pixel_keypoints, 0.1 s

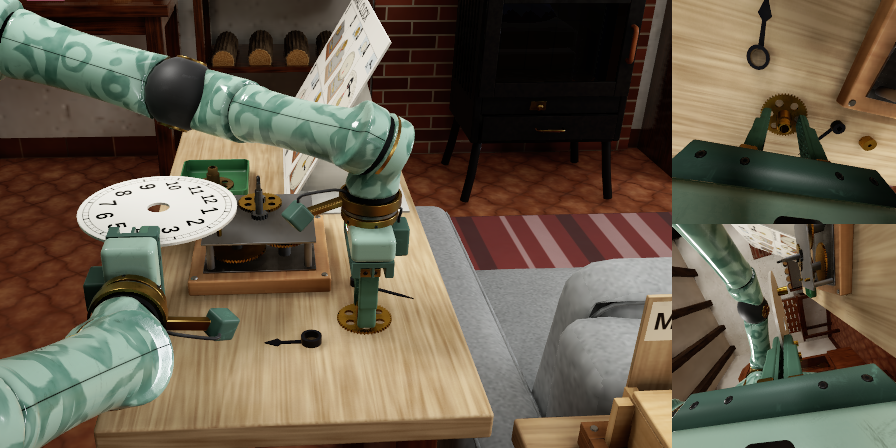R -198 17 818, -8 -46 88, -2 89 46, 3. L 34 99 920, -2 88 47, -7 -47 88, 36. Base. Camera 1304, 1 -89 -46

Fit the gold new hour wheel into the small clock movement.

R297615500313511501315533498 L532489500527615483529629518 B500500500
